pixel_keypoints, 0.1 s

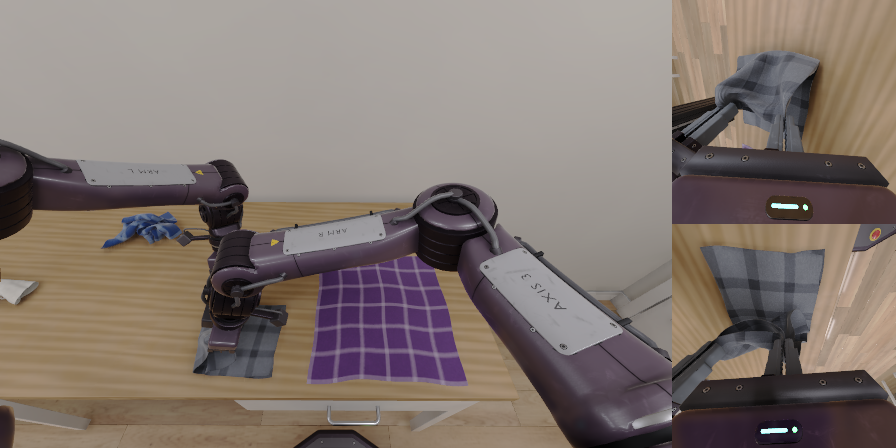R -238 237 543, -38 61 69, 4 76 -65, 4. L -244 161 615, 0 92 39, -1 -39 92, 3. Base. Head 0 45. Camera 1478, 0 -70 -71

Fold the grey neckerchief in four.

R402636524403657528400678521 L404540524412597527409608517 B500500500 E500500
